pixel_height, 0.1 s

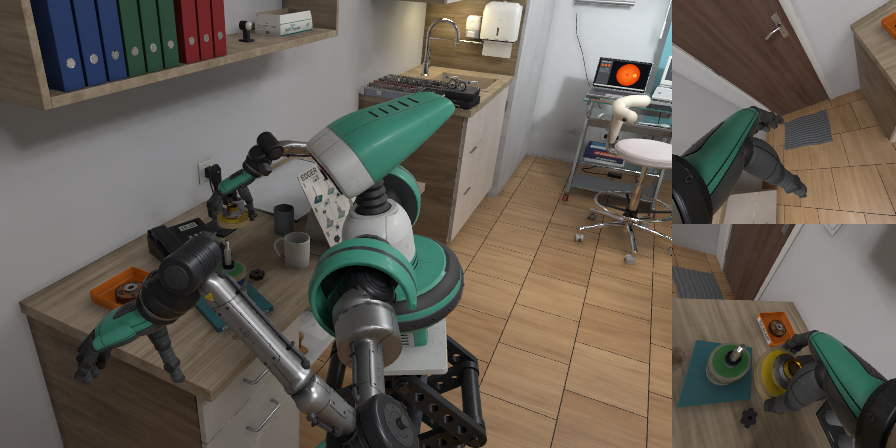R -261 671 1327, -1 100 -1, -98 -1 -17, 82, tips 15 -1 125, 24 95 126, 6 96 125, -10 43 56, -22 42 51. L -264 541 588, 0 100 0, 99 0 -15, 96, tips 15 12 123, 21 -106 124, 4 -106 125, -13 -107 122, -28 -104 102. Base. Camera 914, 1 46 89, 100 -3 0

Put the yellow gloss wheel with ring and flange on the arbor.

R229219255500498500485t501528500i499486501m500485499r500500500l500500500 L137369373500500500500 B500500500
